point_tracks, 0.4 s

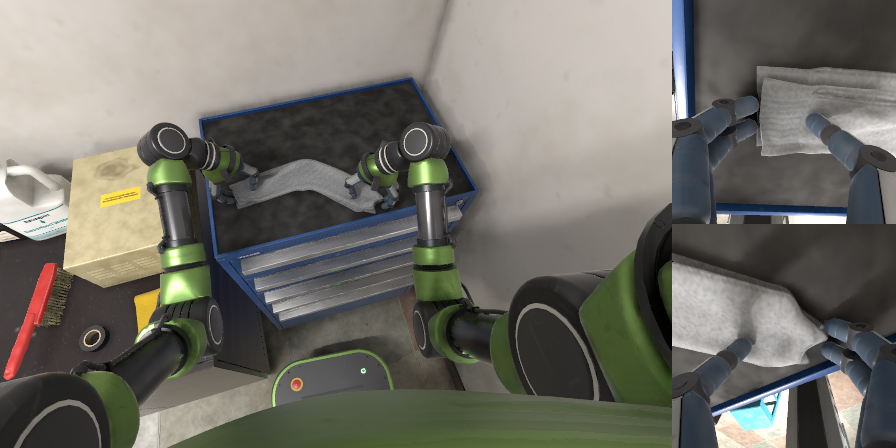R 84 -67 813, -8 45 89, 98 20 -2, 65, tips 0 -39 146, 12 45 146, -12 42 146. L -243 -84 823, 10 42 90, 90 -43 10, 43, tips 0 29 146, 12 -31 146, -12 -32 146. Base. Camera 1311, 0 -46 -89
0: (377.3, 168.1, 0.706)
1: (351.5, 193.3, 0.814)
2: (384.6, 200.0, 0.813)
3: (0.000, -0.039, 0.146)
4: (0.012, 0.045, 0.146)
5: (-0.012, 0.042, 0.146)
10: (220.3, 162.4, 0.714)
11: (251.4, 184.8, 0.826)
12: (228.6, 195.2, 0.820)
13: (0.000, 0.029, 0.146)
14: (0.012, -0.031, 0.146)
15: (-0.012, -0.032, 0.146)
base: (0.000, 0.000, 0.000)

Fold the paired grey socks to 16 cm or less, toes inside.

0: (374.1, 168.6, 0.710)
1: (350.9, 194.1, 0.817)
2: (378.6, 199.9, 0.817)
3: (0.000, -0.031, 0.146)
4: (0.012, 0.039, 0.147)
5: (-0.012, 0.036, 0.147)
10: (224.0, 162.3, 0.720)
11: (252.4, 185.6, 0.831)
12: (234.7, 193.7, 0.826)
13: (0.000, 0.021, 0.146)
14: (0.012, -0.024, 0.147)
15: (-0.012, -0.026, 0.147)
